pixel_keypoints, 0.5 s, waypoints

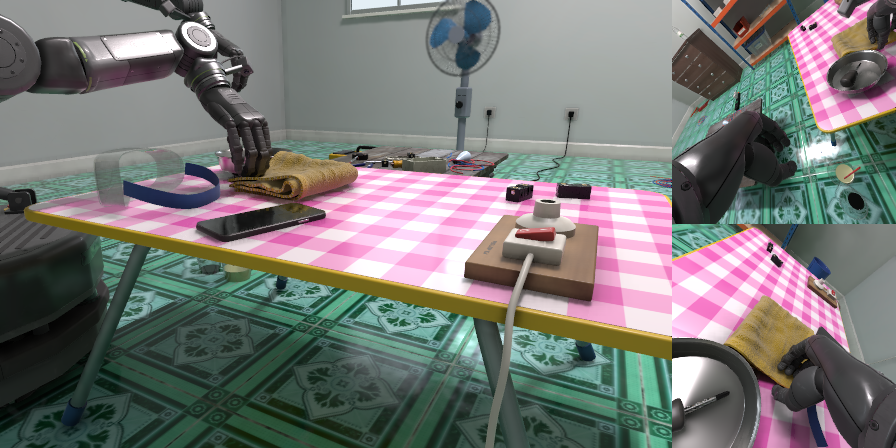R -148 -94 794, 2 95 31, 79 17 -59, 24, tips 15 28 124, 21 66 126, 4 66 125, -13 66 121, -27 67 110. L -267 -332 1127, 1 96 28, -97 -6 24, 23, tips 15 -28 124, 21 -66 125, 4 -66 125, -13 -66 122, -27 -68 110. Camera 492, -1 -96 -28

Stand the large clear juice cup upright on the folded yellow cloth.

R401309511400414508415417512t500500500i500500500m500500500r500500500l500500500 L386217500381296501399296499t500500500i500500500m500500500r500500500l500500500
